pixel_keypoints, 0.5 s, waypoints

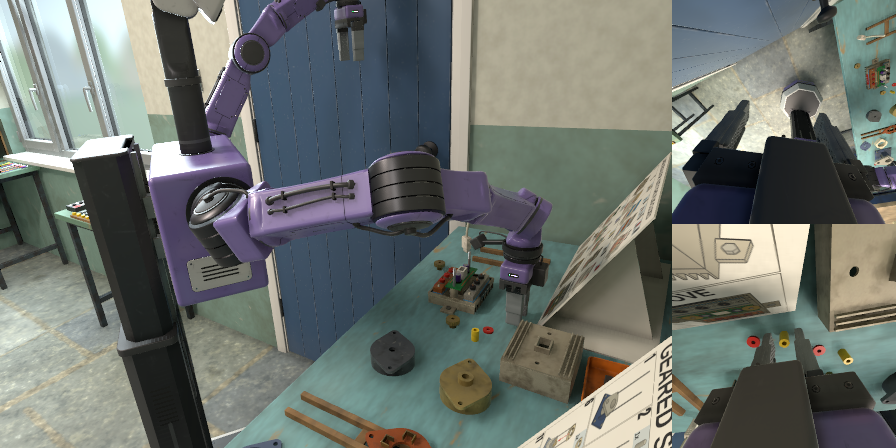R 354 175 880, 8 93 37, -58 34 -74, 30. L 42 -460 1234, 8 92 38, 34 33 -88, 94. Base. Camera 543, -8 -92 -37

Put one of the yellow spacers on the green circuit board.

R683554501680631489677638514 L511177500 B500500500
